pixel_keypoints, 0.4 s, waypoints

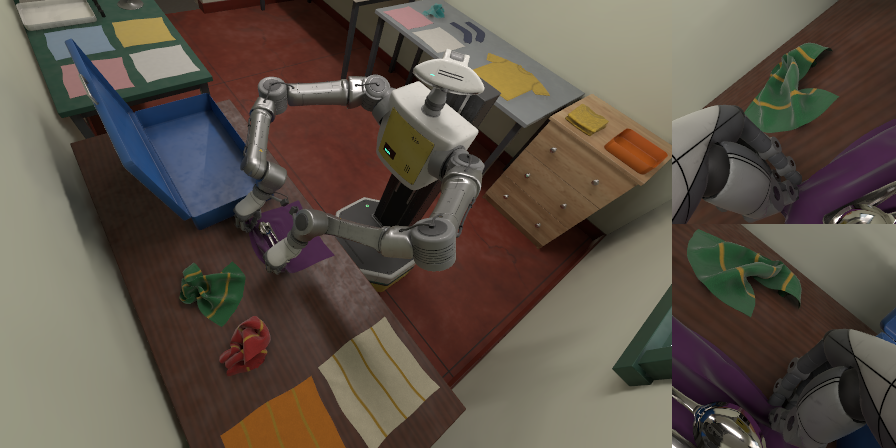R -315 8 1112, -15 53 83, -81 42 -42, 0, tips 18 48 132, 25 61 135, 6 58 133, -11 47 61. L -195 138 1007, -12 51 85, 81 -44 38, 0, tips 19 -50 133, 26 -62 137, 6 -51 132, -11 -46 60. Base. Camera 1776, 14 -53 -84

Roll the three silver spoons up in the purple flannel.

R411472494417498495412502495t500508497i499493498m500497498r500499500 L439536500t500490496i497512496m500502499r500501501 B500500500
